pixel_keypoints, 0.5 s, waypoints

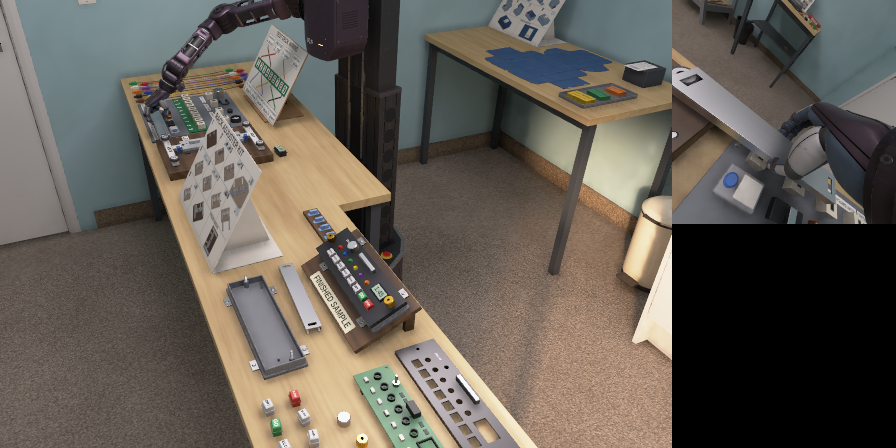R -648 -377 2171, 1 86 52, -92 21 -34, 31, tips 13 18 104, 19 61 105, 6 61 105, -8 34 48, -17 32 46. Base. Camera 1707, 0 -83 -55

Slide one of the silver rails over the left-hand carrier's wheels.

R324319445335367445325370447t505541480i498477492m499478491r500501500l500500500 B500500500
